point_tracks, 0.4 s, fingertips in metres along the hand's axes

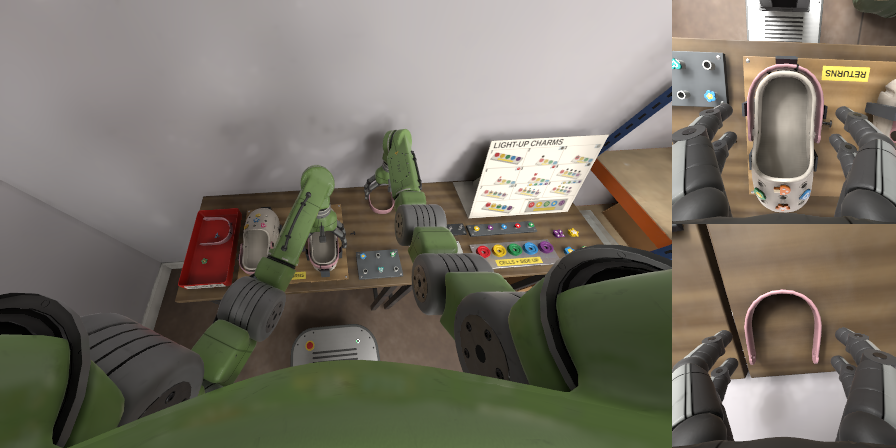R 190 -125 913, 0 50 87, -100 0 0, 116, tips 19 -66 147, 18 66 146, -18 66 147, -18 -66 147. L -42 60 739, 2 64 77, -100 8 -4, 116, tips 18 66 147, 18 -66 147, -18 -66 147, -18 65 147. Base. Head -5 60. Camera 776, 0 -50 -87
0: (387.7, 171.8, 0.809)
1: (398.4, 192.2, 0.913)
2: (365.1, 192.3, 0.913)
3 thumb: (0.019, -0.066, 0.147)
4 index: (0.018, 0.066, 0.146)
5 middle: (-0.018, 0.066, 0.147)
6 ring: (-0.018, -0.066, 0.147)
10: (319.9, 217.0, 0.647)
11: (301.7, 242.8, 0.736)
12: (342.9, 239.5, 0.742)
13 thumb: (0.018, 0.066, 0.147)
14 index: (0.018, -0.066, 0.147)
15 middle: (-0.018, -0.066, 0.147)
16 ring: (-0.018, 0.065, 0.147)
base: (0.000, 0.000, 0.000)
head: (-0.086, 1.047)

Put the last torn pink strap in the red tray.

0: (386.4, 177.1, 0.834)
1: (394.9, 196.3, 0.938)
2: (366.5, 196.5, 0.938)
3 thumb: (0.019, -0.058, 0.147)
4 index: (0.018, 0.055, 0.146)
5 middle: (-0.018, 0.056, 0.147)
6 ring: (-0.018, -0.056, 0.147)
10: (320.2, 221.8, 0.673)
11: (304.8, 245.8, 0.763)
12: (340.1, 243.2, 0.768)
13 thumb: (0.018, 0.057, 0.147)
14 index: (0.018, -0.057, 0.147)
15 middle: (-0.018, -0.060, 0.147)
16 ring: (-0.018, 0.060, 0.147)
head: (-0.083, 1.046)
